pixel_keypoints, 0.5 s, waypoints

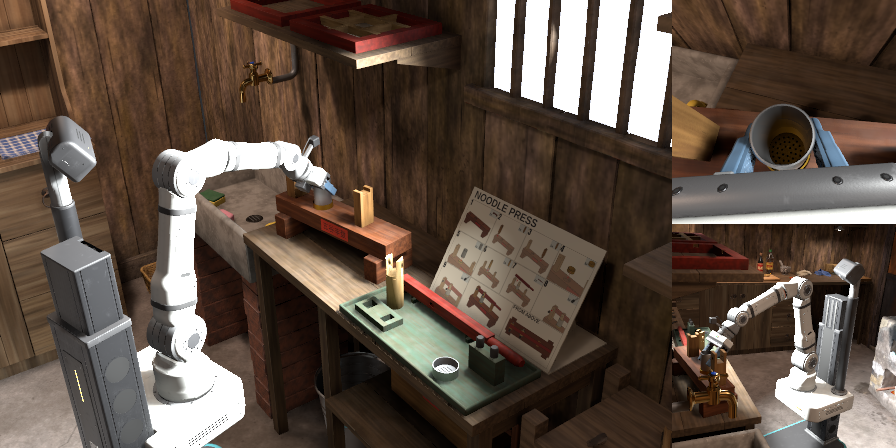R -35 -102 2253, 46 35 82, 80 24 -55, 50. Camera 1129, -5 -88 -47

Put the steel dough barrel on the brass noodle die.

R467424501480446499495452503
